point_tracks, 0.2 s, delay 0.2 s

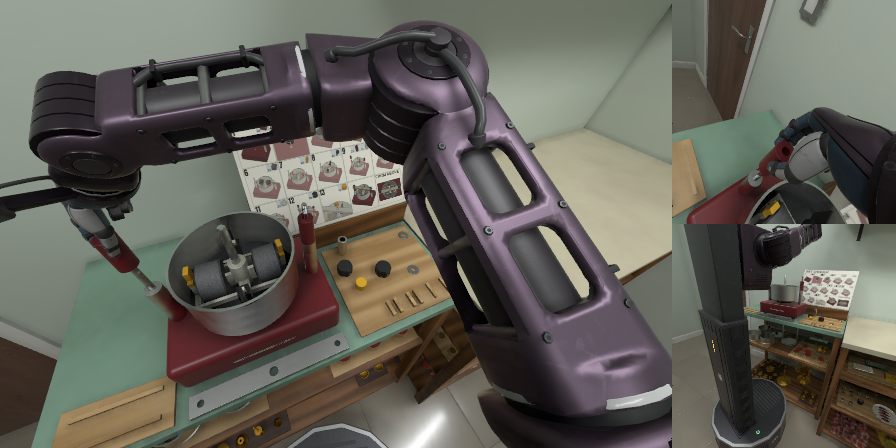R -302 26 341, -14 79 59, -80 -44 41, 19, tips 13 23 104, 20 54 105, 5 56 105, -9 36 47, -19 35 43. Base. Head -8 46. Camera 1394, 0 -69 -72
0: (61.7, 156.9, 0.270)
1: (112.8, 250.1, 0.333)
2: (99.8, 235.8, 0.349)
3: (0.013, 0.023, 0.104)
4: (0.020, 0.054, 0.105)
5: (0.005, 0.056, 0.105)
6: (-0.009, 0.036, 0.047)
7: (-0.019, 0.035, 0.043)
base: (0.000, 0.000, 0.000)
head: (-0.138, 0.803)

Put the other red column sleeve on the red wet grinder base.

0: (94.2, 194.0, 0.306)
1: (132.3, 268.9, 0.372)
2: (124.3, 260.3, 0.382)
3: (0.013, 0.035, 0.101)
4: (0.020, 0.049, 0.103)
5: (0.005, 0.049, 0.102)
6: (-0.009, 0.036, 0.046)
7: (-0.018, 0.035, 0.043)
